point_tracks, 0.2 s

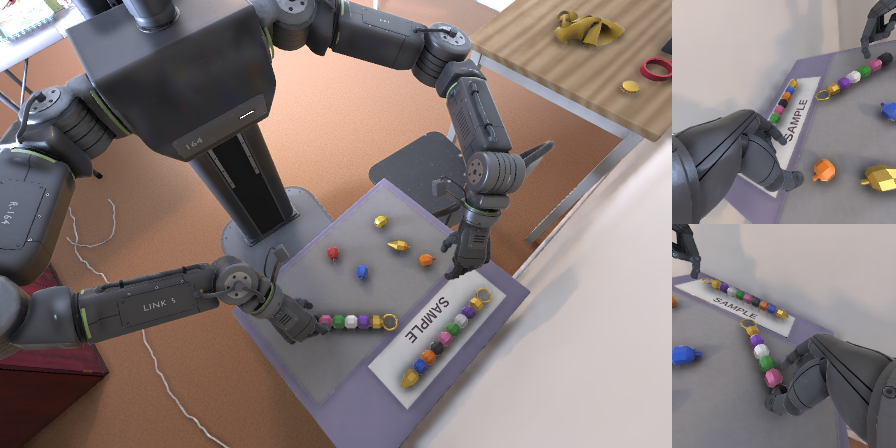R -37 182 666, 34 21 92, 63 67 -39, 26, tips 13 12 104, 13 66 106, 6 36 59, -8 34 51, -18 33 47. L 220 75 673, -16 40 90, -1 -91 40, 26, tips 13 -12 105, 13 -66 106, 5 -37 62, -9 -34 55, -18 -33 50. Base. Camera 711, -9 -45 -89
0: (287.3, 318.7, 0.556)
1: (309.0, 306.7, 0.675)
2: (323.2, 325.0, 0.657)
3: (0.013, 0.012, 0.104)
4: (0.013, 0.066, 0.106)
5: (0.006, 0.036, 0.059)
6: (-0.008, 0.034, 0.051)
7: (-0.018, 0.033, 0.047)
10: (478.6, 239.1, 0.564)
11: (444.2, 249.7, 0.682)
12: (447.6, 272.2, 0.663)
13: (0.013, -0.012, 0.105)
14: (0.013, -0.066, 0.106)
15: (0.005, -0.037, 0.062)
16: (-0.009, -0.034, 0.055)
17: (-0.018, -0.033, 0.050)
base: (0.000, 0.000, 0.000)

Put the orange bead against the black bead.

0: (321.9, 301.3, 0.558)
1: (337.5, 290.6, 0.677)
2: (353.8, 307.7, 0.659)
4: (0.012, 0.066, 0.106)
5: (0.005, 0.036, 0.062)
6: (-0.008, 0.034, 0.053)
7: (-0.018, 0.033, 0.048)
10: (500.5, 221.2, 0.568)
11: (461.8, 235.6, 0.685)
12: (467.1, 257.7, 0.666)
14: (0.013, -0.067, 0.106)
16: (-0.009, -0.035, 0.055)
